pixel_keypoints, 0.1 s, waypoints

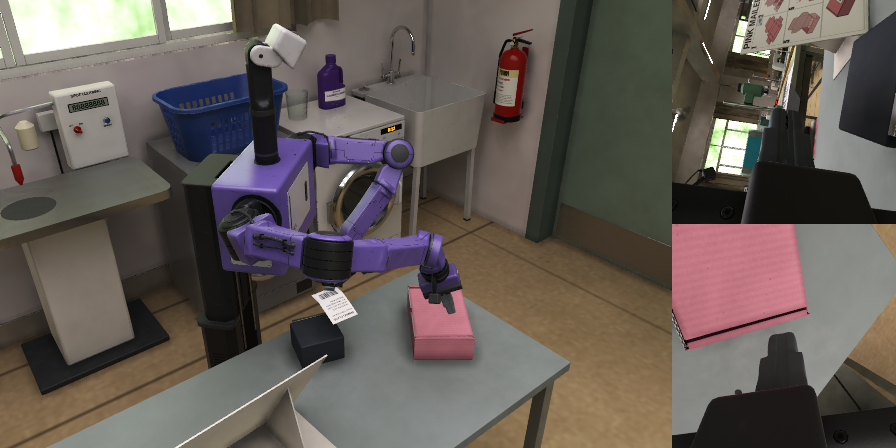R 289 210 1486, 38 73 57, 93 -31 -22, 0. L -17 176 1601, -13 48 -87, 3 87 48, 0. Base. Camera 1889, -3 -87 -49

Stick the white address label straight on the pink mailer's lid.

R607563512608614513619612513 L510557503521593503521588506 B500500499
